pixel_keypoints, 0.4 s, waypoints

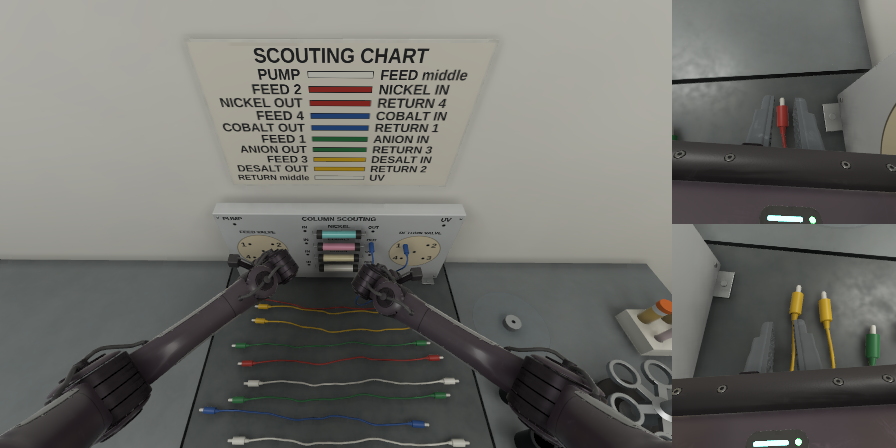R 213 213 798, 66 40 64, 20 73 -66, 19. L -265 183 804, -66 41 63, 16 -74 65, 19. Base. Head 0 48. Camera 779, 0 -67 -75

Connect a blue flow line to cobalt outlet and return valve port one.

R540589522562597519567615520 L425580506406590504401608504 B500500500 E501500
